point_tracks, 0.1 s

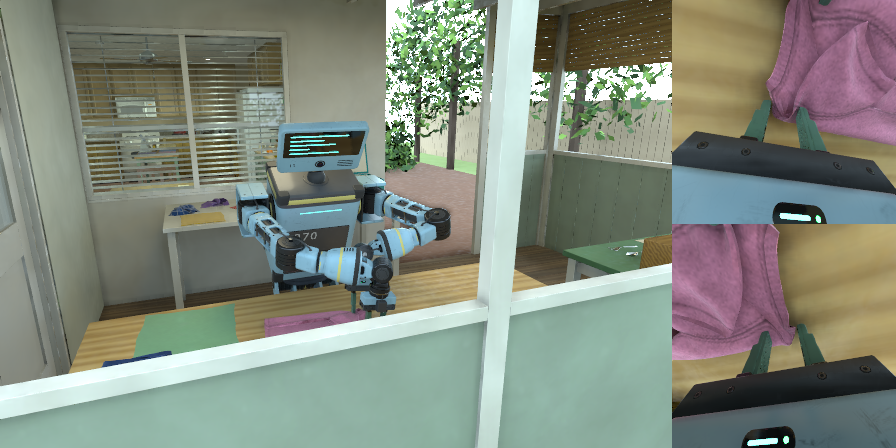R 129 347 1495, -10 95 29, 96 2 26, 37. L 87 312 1617, -5 100 5, -96 -3 -26, 37. Base. Camera 1547, -2 -96 -26
0: (377.7, 293.4, 1.461)
1: (365.2, 325.9, 1.488)
2: (381.1, 325.3, 1.503)
10: (360.4, 275.9, 1.611)
11: (351.3, 308.6, 1.610)
12: (366.1, 308.4, 1.624)
base: (0.000, 0.000, 0.000)

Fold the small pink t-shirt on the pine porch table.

0: (377.5, 293.3, 1.462)
1: (365.3, 325.8, 1.489)
2: (379.5, 325.5, 1.502)
10: (360.3, 276.2, 1.612)
11: (351.3, 308.8, 1.610)
12: (364.7, 308.8, 1.624)
